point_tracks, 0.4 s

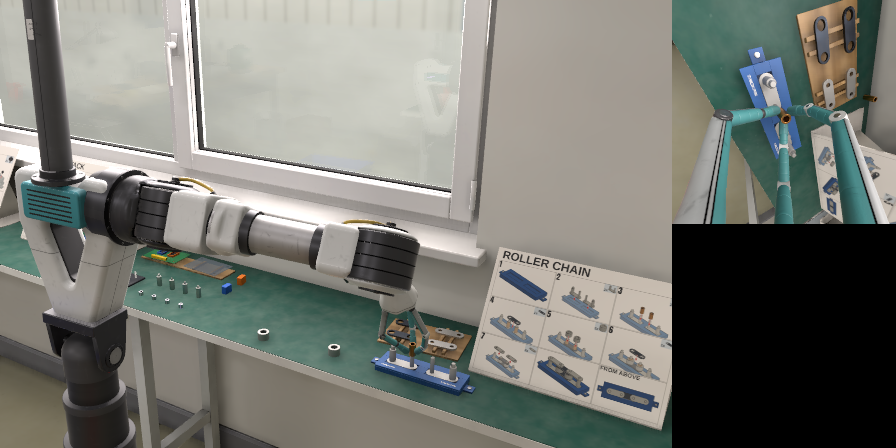R 176 286 1591, 25 78 57, 93 -37 9, 13, tips 0 -13 199, 10 6 199, -12 6 199. Base. Camera 893, 1 -94 -35
0: (400.9, 309.5, 1.522)
1: (404.6, 349.1, 1.589)
2: (417.6, 343.7, 1.592)
3: (0.000, -0.013, 0.199)
4: (0.010, 0.006, 0.199)
5: (-0.012, 0.006, 0.199)
base: (0.000, 0.000, 0.000)

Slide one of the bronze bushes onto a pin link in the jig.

0: (401.0, 313.9, 1.526)
1: (407.1, 352.2, 1.594)
2: (415.2, 348.8, 1.596)
3: (0.000, -0.011, 0.198)
4: (0.005, 0.004, 0.198)
5: (-0.006, 0.004, 0.197)
